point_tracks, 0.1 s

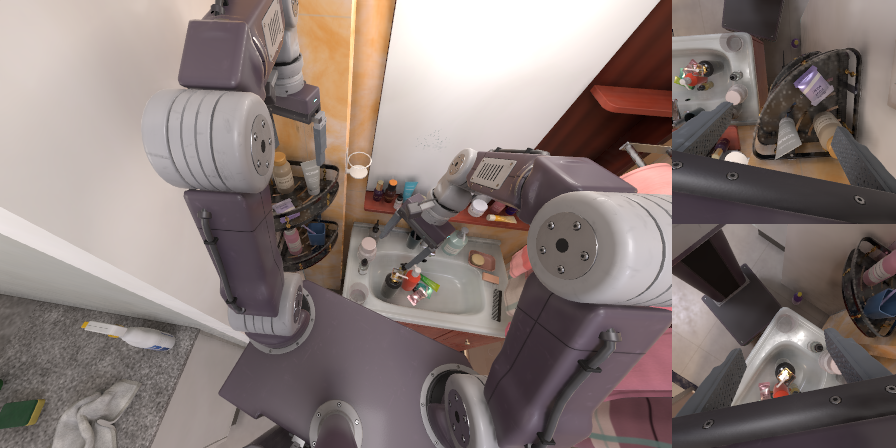R 156 62 622, -32 59 74, -60 -74 32, 88. L -88 -166 552, 0 54 84, -90 -36 24, 110. Camera 1819, 0 -54 -84
0: (424.4, 219.4, 0.533)
1: (411.3, 264.4, 0.605)
2: (382.5, 231.7, 0.639)
10: (287.0, 97.7, 0.451)
11: (271.5, 141.4, 0.567)
12: (321.4, 158.2, 0.536)

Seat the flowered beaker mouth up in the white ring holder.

0: (420.6, 233.9, 0.578)
1: (402.7, 274.5, 0.646)
2: (380.5, 240.5, 0.684)
10: (287.1, 97.7, 0.451)
11: (271.6, 141.3, 0.567)
12: (321.5, 158.2, 0.537)
